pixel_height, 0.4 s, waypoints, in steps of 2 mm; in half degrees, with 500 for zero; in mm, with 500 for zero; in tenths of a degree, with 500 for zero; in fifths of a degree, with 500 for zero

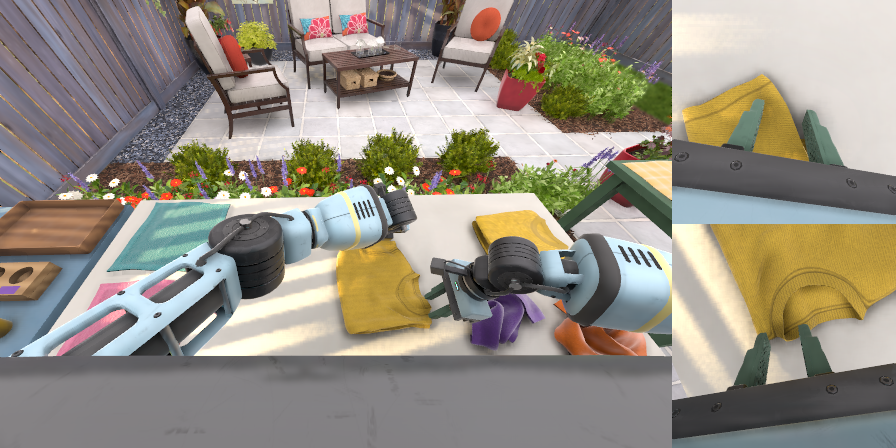R 225 531 182, -31 95 1, 3 0 100, 33. L 131 555 418, 1 90 43, 100 0 -1, 45. Base. Head 0 52. Camera 1363, 0 78 62, 100 0 0

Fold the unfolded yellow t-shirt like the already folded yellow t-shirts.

R427307407500500500500 L378231399 B500500500 E501500
